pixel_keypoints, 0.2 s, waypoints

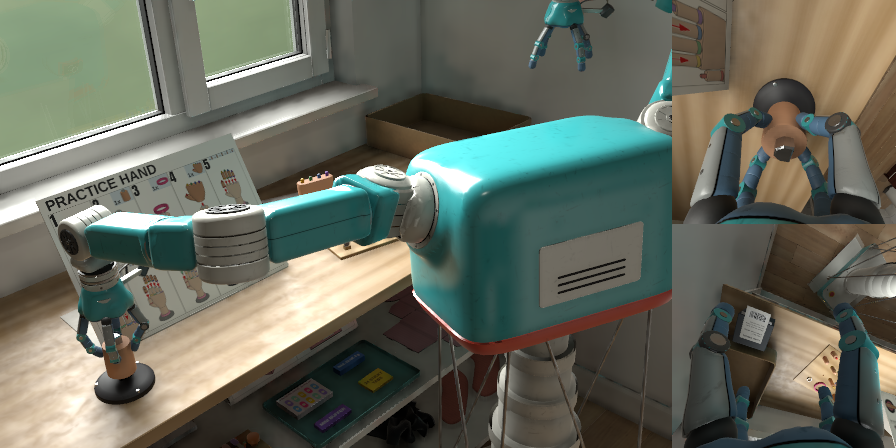R 497 -365 1660, 7 89 46, -93 22 -28, 126, tips 0 -73 123, 72 0 123, 0 72 123, -72 0 123. L -360 203 1233, 6 89 45, 97 -15 16, 38, tips 0 26 122, 26 0 122, 0 -25 122, -26 0 122. Base. Camera 797, -7 -89 -46

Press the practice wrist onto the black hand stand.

R726170500 L268594502295683501269690503t500465477i456501465m500544463r544501465 B500500500
